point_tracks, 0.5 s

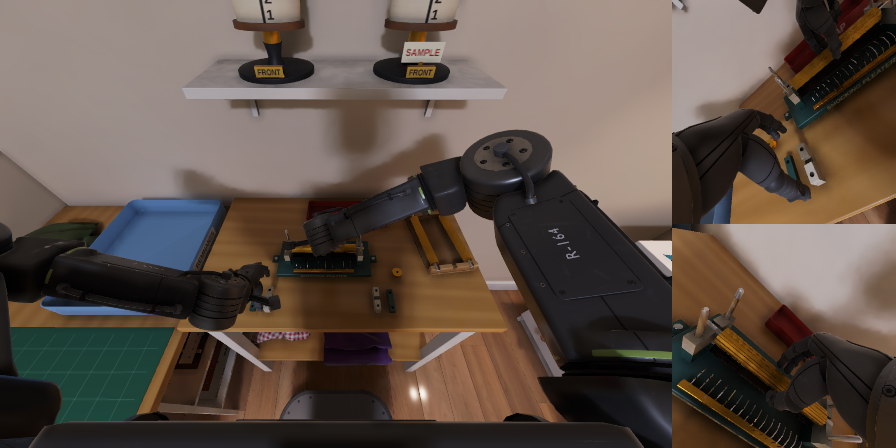R -34 63 630, 1 66 75, 0 -75 66, 32, tips 13 17 104, 20 62 105, 5 62 105, -8 34 55, -18 33 50. L -179 161 545, 0 66 75, 9 75 -65, 73, tips 12 4 104, 20 -82 105, 5 -82 105, -8 -33 55, -18 -33 50. Base. Head 0 49. Camera 586, 0 -66 -75
0: (320.5, 216.3, 0.539)
1: (322.6, 253.1, 0.613)
2: (323.2, 237.9, 0.647)
3: (0.013, 0.017, 0.104)
4: (0.020, 0.062, 0.105)
5: (0.005, 0.062, 0.105)
6: (-0.008, 0.034, 0.055)
7: (-0.018, 0.033, 0.050)
10: (246.8, 263.3, 0.455)
11: (258.8, 308.2, 0.514)
12: (263.5, 271.9, 0.575)
13: (0.012, 0.004, 0.104)
14: (0.020, -0.082, 0.105)
15: (0.005, -0.082, 0.105)
16: (-0.008, -0.033, 0.055)
17: (-0.018, -0.033, 0.050)
base: (0.000, 0.000, 0.000)
head: (0.002, 0.852)

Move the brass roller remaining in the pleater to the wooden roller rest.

0: (320.7, 218.5, 0.546)
1: (322.7, 254.3, 0.620)
2: (323.3, 239.9, 0.652)
3: (0.013, 0.020, 0.104)
4: (0.020, 0.058, 0.105)
5: (0.005, 0.060, 0.105)
6: (-0.008, 0.033, 0.055)
10: (246.8, 263.3, 0.455)
11: (258.8, 308.2, 0.515)
12: (263.5, 271.8, 0.576)
15: (0.005, -0.083, 0.105)
17: (-0.018, -0.033, 0.049)
head: (0.004, 0.851)
